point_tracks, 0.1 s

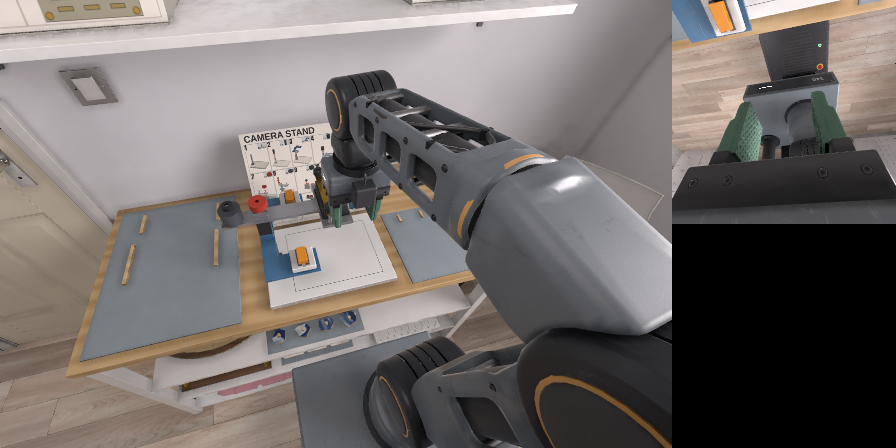R 30 -21 488, 0 65 76, 97 -20 17, 52. Base. Head -15 50. Camera 737, 0 -64 -77
0: (356.4, 151.7, 0.397)
1: (332.1, 214.7, 0.482)
2: (372.2, 206.8, 0.494)
base: (0.000, 0.000, 0.000)
head: (-0.261, 0.872)

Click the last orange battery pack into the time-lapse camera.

done
